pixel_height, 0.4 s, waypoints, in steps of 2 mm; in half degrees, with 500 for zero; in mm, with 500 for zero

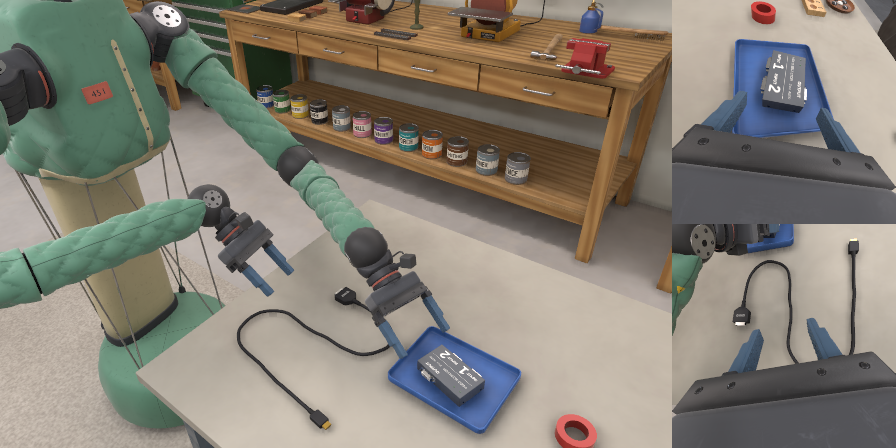R -168 724 846, 63 68 -36, -51 1 -86, 62. L 117 781 718, 47 55 -69, -83 1 -56, 98. Camera 1650, -4 57 82, 100 6 0

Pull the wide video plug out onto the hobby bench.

R277278463 L404298467500500500512
